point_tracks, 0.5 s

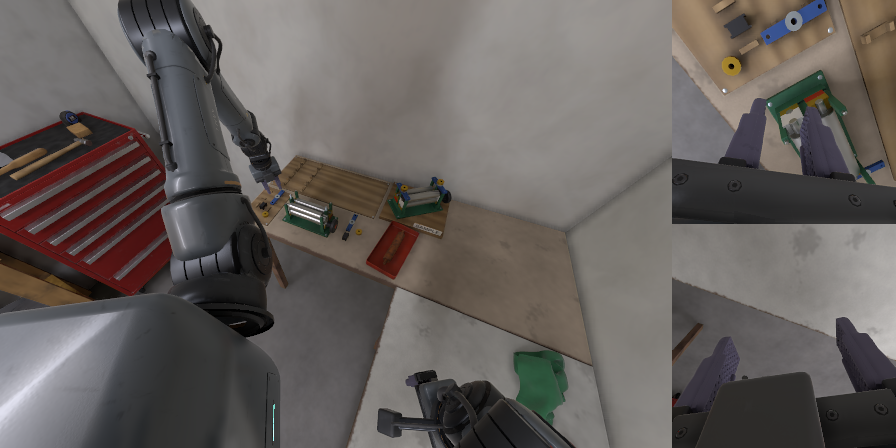R 154 335 387, 0 61 79, 15 78 -61, 94. L -243 -142 873, 6 51 86, 89 -42 19, 34. Base. Head 82 52. Camera 754, 0 -61 -79
0: (453.5, 423.9, 0.292)
1: (412.7, 377.6, 0.421)
2: (438.4, 464.6, 0.352)
10: (262.2, 163.7, 0.770)
11: (279.1, 183.7, 0.878)
12: (266.0, 189.2, 0.868)
base: (0.000, 0.000, 0.000)
head: (1.426, 0.912)

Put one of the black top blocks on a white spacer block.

0: (453.5, 423.8, 0.292)
1: (412.7, 377.5, 0.421)
2: (438.5, 464.6, 0.352)
10: (248.5, 161.5, 0.796)
11: (266.5, 183.4, 0.898)
12: (253.0, 184.9, 0.898)
head: (1.424, 0.912)
